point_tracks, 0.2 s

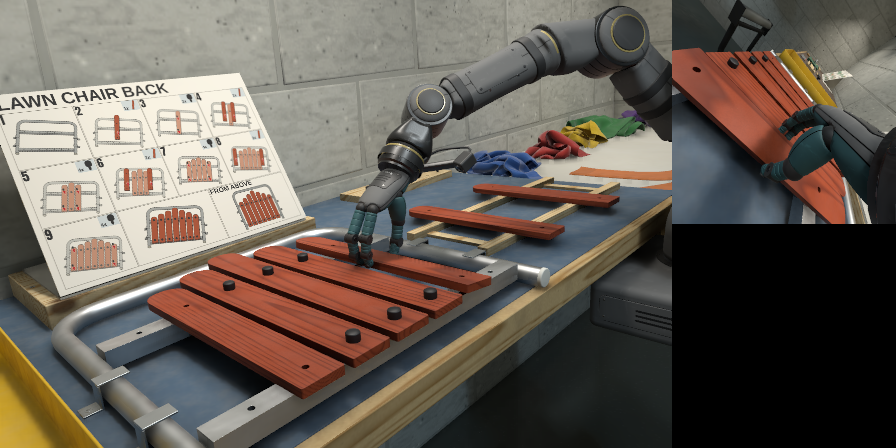R 57 41 724, -1 98 19, -72 12 -68, 45, tips 12 9 105, 20 67 105, 5 66 105. Base. Camera 289, -10 -96 -27
0: (380.6, 163.8, 0.701)
1: (393.7, 249.9, 0.746)
2: (361.0, 257.8, 0.702)
3: (0.012, 0.009, 0.105)
4: (0.020, 0.067, 0.105)
5: (0.005, 0.066, 0.105)
base: (0.000, 0.000, 0.000)

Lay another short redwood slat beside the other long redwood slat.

0: (380.4, 163.2, 0.700)
1: (390.3, 250.2, 0.741)
2: (364.4, 256.4, 0.706)
3: (0.012, 0.008, 0.105)
4: (0.020, 0.066, 0.105)
5: (0.005, 0.065, 0.105)
